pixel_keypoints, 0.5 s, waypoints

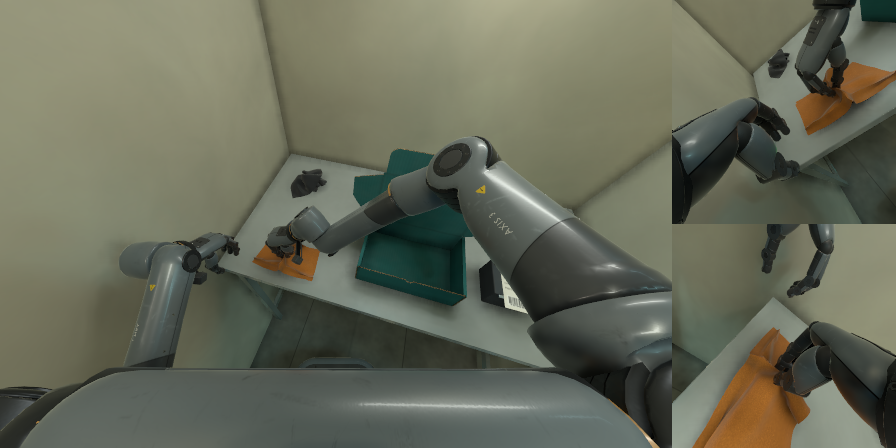R -170 97 727, 0 58 81, -95 -24 17, 0, tips 17 35 123, 24 49 124, 6 50 126, -13 48 121. L -317 105 652, 1 58 82, -29 78 -55, 44, tips 17 -17 123, 26 -77 125, 6 -77 124, -15 -77 121. Base. Head 0 54. Camera 683, 0 -58 -81

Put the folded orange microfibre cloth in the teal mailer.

R434495420447531431440529431t504534483i498481491m500487493r500500500 L371520499386565503396540496t500500500i500500500m500500500r500500500 B500500500
